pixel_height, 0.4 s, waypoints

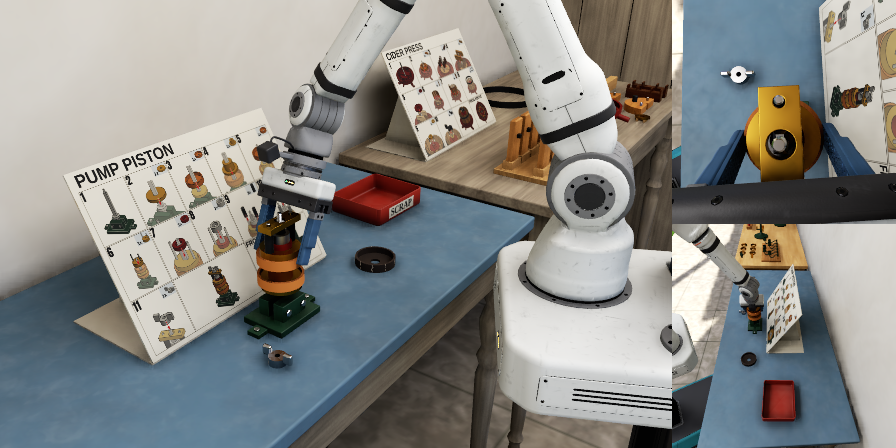R -83 526 1005, -24 90 -35, -83 -1 56, 74. Base. Camera 647, 0 43 90, 100 0 0

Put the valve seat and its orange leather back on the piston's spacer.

R281249122500500500516 B500500500
